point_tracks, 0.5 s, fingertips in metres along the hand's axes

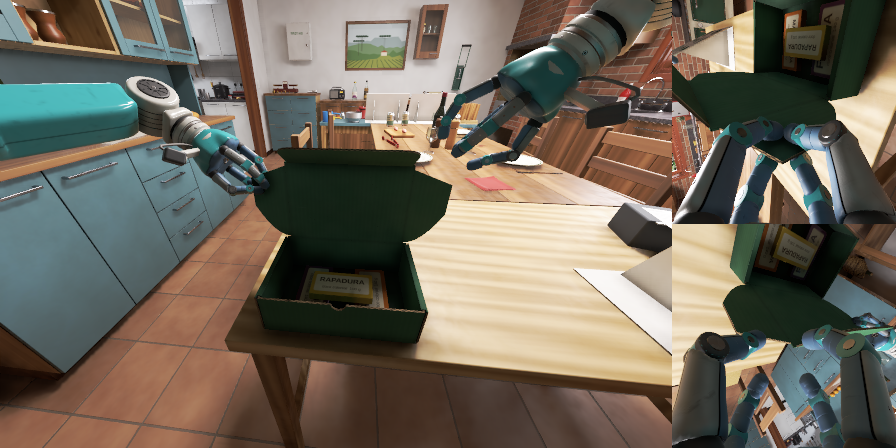R 181 -111 325, -60 56 57, -66 -75 4, 46, tips 0 -29 123, 30 0 123, 0 30 123, -29 0 123. L -135 -71 414, 80 58 18, -50 80 -34, 1, tips 0 9 121, 10 0 122, 0 -5 122, -6 0 123. Base. Head 5 32. Camera 1109, 0 -85 -53
0: (556.5, 67.3, 0.256)
1: (475.5, 163.0, 0.324)
2: (444.6, 129.6, 0.326)
3 thumb: (0.000, -0.029, 0.123)
4 index: (0.030, 0.000, 0.123)
5 middle: (0.000, 0.030, 0.123)
6 ring: (-0.029, 0.000, 0.123)
10: (203.1, 142.9, 0.392)
11: (258.2, 188.8, 0.410)
12: (265.1, 180.4, 0.417)
13 thumb: (0.000, 0.009, 0.121)
14 index: (0.010, 0.000, 0.122)
15 middle: (0.000, -0.005, 0.122)
16 ring: (-0.006, 0.000, 0.123)
base: (0.000, 0.000, 0.000)
head: (0.093, 0.555)

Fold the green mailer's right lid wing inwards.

0: (556.1, 103.3, 0.298)
1: (480.4, 178.5, 0.341)
2: (454.5, 145.9, 0.358)
4 index: (0.029, 0.000, 0.123)
6 ring: (-0.030, 0.000, 0.123)
10: (203.2, 142.7, 0.393)
11: (258.4, 188.3, 0.410)
12: (265.0, 180.4, 0.417)
13 thumb: (0.000, -0.004, 0.112)
14 index: (-0.018, -0.004, 0.101)
15 middle: (-0.001, 0.029, 0.087)
16 ring: (0.029, -0.003, 0.087)
head: (0.095, 0.555)
